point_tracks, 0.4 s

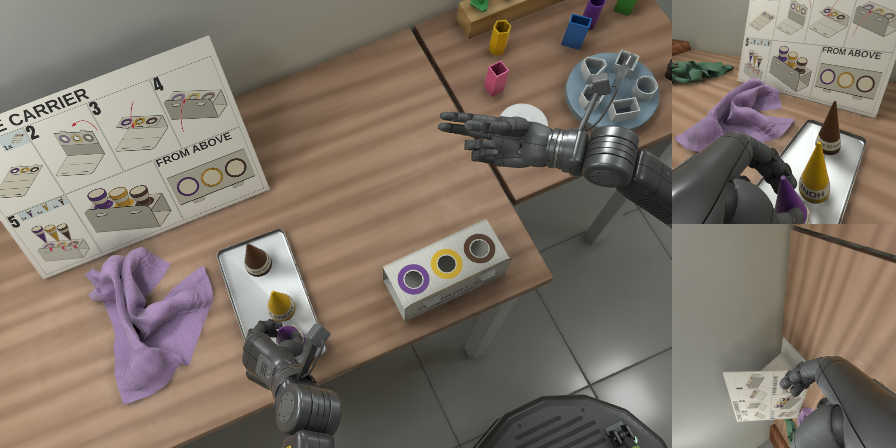R 188 -151 1081, -96 -9 -26, -24 -20 95, 80, tips 15 0 125, 24 94 126, 6 95 125, -10 41 66, -21 39 60. L -86 181 1183, 24 -17 96, 94 28 -18, 19, tips 16 -29 124, 23 -61 125, 6 -65 126, -10 -40 62, -21 -39 56. Base. Camera 2067, -7 -36 -93
0: (529.7, 133.2, 1.112)
1: (473.2, 125.3, 1.033)
2: (446.4, 120.9, 1.128)
3: (0.015, 0.000, 0.125)
4: (0.024, 0.094, 0.126)
5: (0.006, 0.095, 0.125)
6: (-0.010, 0.041, 0.066)
7: (-0.021, 0.039, 0.060)
10: (258.4, 357.7, 1.069)
11: (293.9, 336.1, 1.180)
12: (272.2, 328.8, 1.187)
13: (0.016, -0.029, 0.124)
14: (0.023, -0.061, 0.125)
15: (0.006, -0.065, 0.126)
16: (-0.010, -0.040, 0.062)
17: (-0.021, -0.039, 0.056)
base: (0.000, 0.000, 0.000)

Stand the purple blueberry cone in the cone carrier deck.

0: (522.9, 137.6, 1.108)
1: (466.3, 125.7, 1.028)
2: (439.4, 124.8, 1.123)
5: (0.006, 0.094, 0.125)
6: (-0.009, 0.040, 0.067)
7: (-0.021, 0.039, 0.059)
10: (238.9, 352.8, 1.004)
11: (284.8, 320.7, 1.106)
12: (271.4, 316.7, 1.114)
13: (0.016, -0.040, 0.121)
14: (0.023, -0.056, 0.124)
15: (0.006, -0.057, 0.123)
16: (-0.010, -0.040, 0.058)
17: (-0.021, -0.039, 0.053)
